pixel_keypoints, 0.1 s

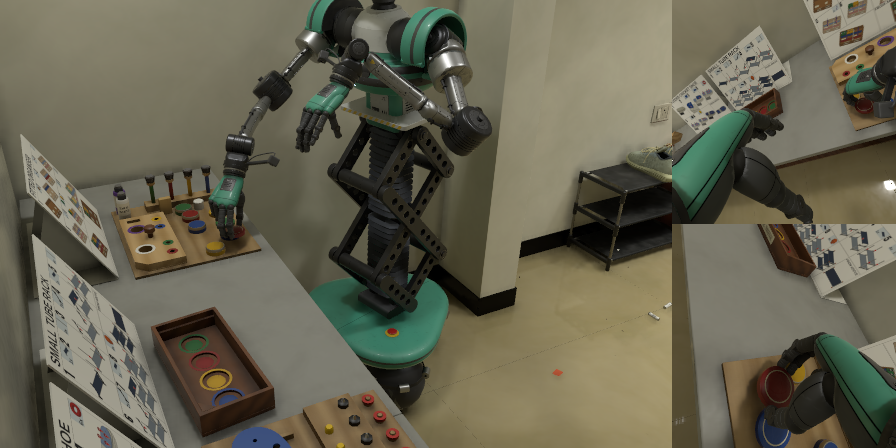R -269 12 1689, -1 89 46, -29 44 -85, 48, tips 15 14 124, 23 78 125, 6 76 125, -10 40 60, -21 40 54. L -39 -202 1534, 1 89 46, 76 -31 58, 96, tips 15 12 123, 21 -106 124, 4 -106 125, -13 -107 122, -28 -104 102. Base. Camera 844, -1 -89 -46

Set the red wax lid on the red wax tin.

R382428515391484510380496519t500510499i499495499m500494498r500501497l500500498 L482299500
